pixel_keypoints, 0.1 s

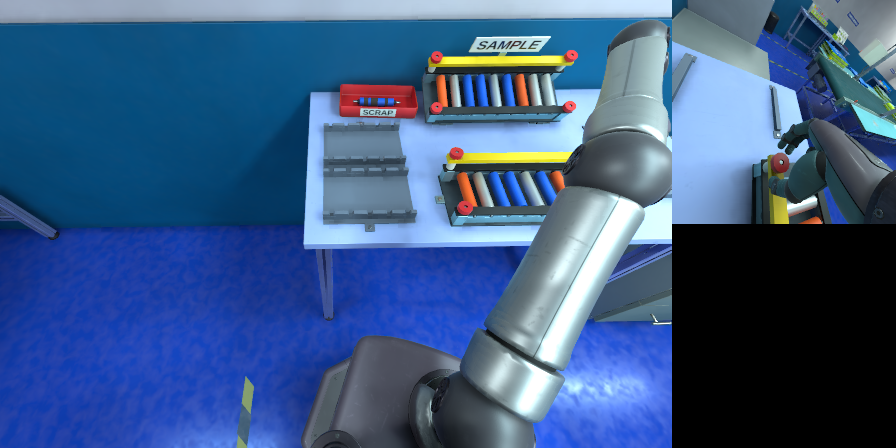R 636 -167 675, 0 53 85, 88 41 -26, 42, tips 15 18 124, 24 75 125, 6 75 125, -10 41 64, -22 40 57. Base. Camera 574, 0 -53 -85

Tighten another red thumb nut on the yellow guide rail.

R831311479763376482797389483t500500500i500500500m500500500r500500501l501500502 B500500500
